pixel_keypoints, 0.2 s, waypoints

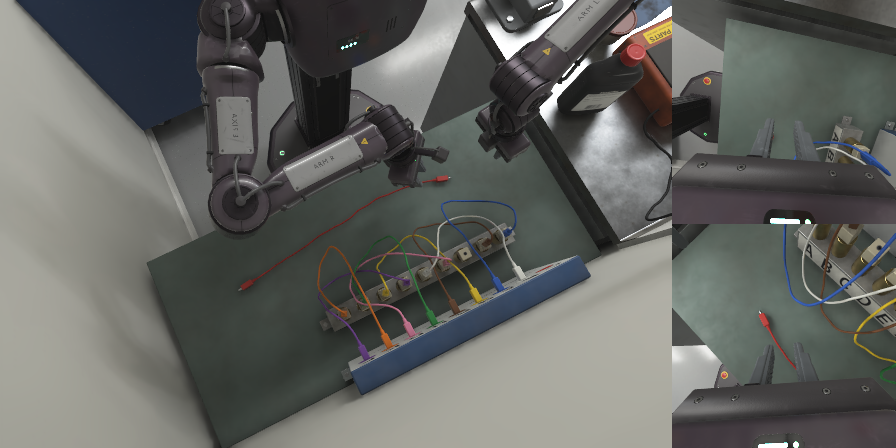R 187 -109 1088, 41 29 86, -24 95 -20, 26. L 345 -167 1050, 15 17 97, 52 82 -23, 26. Base. Camera 1143, 0 -22 -98

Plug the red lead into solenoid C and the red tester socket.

R545404491565433488555458489 L632371517633410514623384514 B500500500
